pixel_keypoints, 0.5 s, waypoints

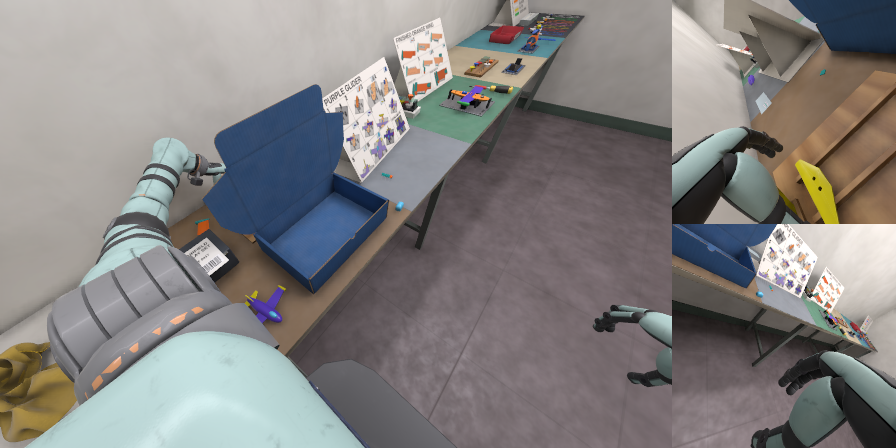R 408 181 347, 7 64 76, 4 -77 64, 52, tips 13 7 104, 18 71 105, 3 72 105. L -349 -120 807, 7 64 76, -62 62 -47, 81, tips 13 11 102, 18 -90 102, 3 -94 102. Base. Head 42 45. Camera 1382, -7 -64 -77

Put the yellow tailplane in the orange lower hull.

R867647498801732499765649499t500500500i500500500m500500500 L381400509384458508408433508t500506498i500495498m500498500 B500500499 E499500
